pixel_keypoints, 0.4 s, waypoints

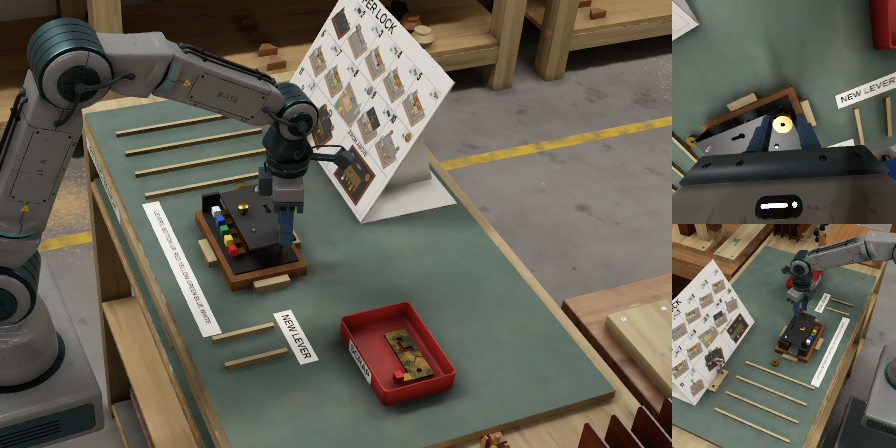R -83 8 1821, -6 79 61, 8 61 -79, 35. Base. Camera 2104, 6 -79 -61

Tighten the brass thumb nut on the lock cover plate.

R451416500448496496449516504 B500500500
